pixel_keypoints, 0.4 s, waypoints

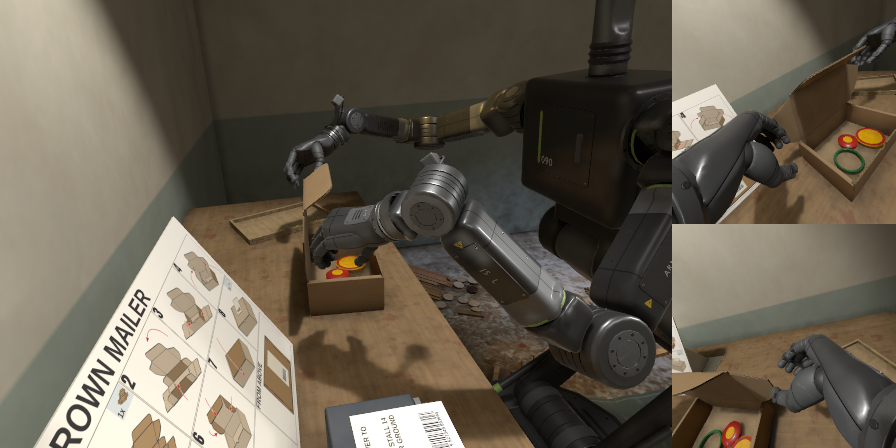R -79 -112 1020, -4 88 -48, -99 1 11, 31, tips 15 24 124, 21 70 125, 4 70 125, -12 71 122, -27 73 109. L 17 52 690, -7 64 76, 93 32 -18, 31, tips 15 -24 125, 21 -70 126, 5 -70 125, -12 -70 122, -27 -72 109. Base. Camera 1277, -6 -92 -39

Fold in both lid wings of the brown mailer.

R471374500477430499457431499t500500500i500501500m500501500r500501500 L514487434522538478488535458t500500500i500500500m500501500r500500500l500500500 B500500500
